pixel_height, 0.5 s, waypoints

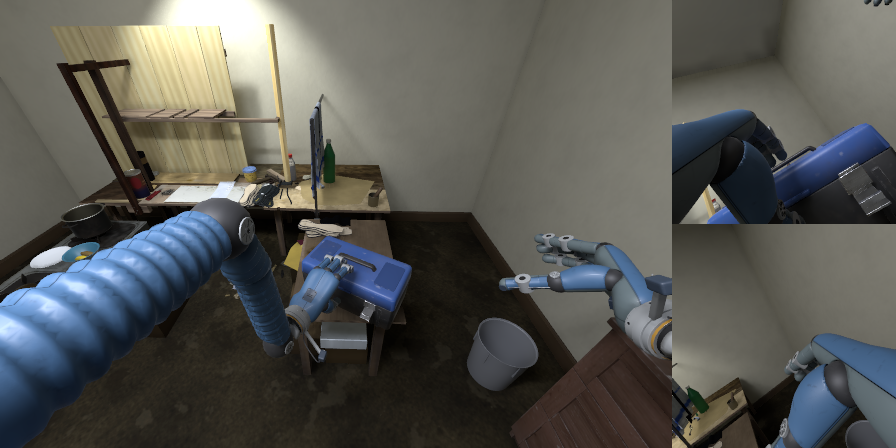R 451 430 450, -50 50 71, 77 -13 63, 154, tips 26 -17 196, 37 167 199, 7 168 200, -22 168 194. L 18 737 652, 40 61 68, -31 79 -53, 100, tips 26 -12 198, 37 -138 200, 7 -138 200, -22 -139 194. Camera 905, 0 58 82, 100 0 0

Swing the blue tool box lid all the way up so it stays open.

R528261474500500500500 L345278165500500500501t501501500i500500500m500500500r500500500
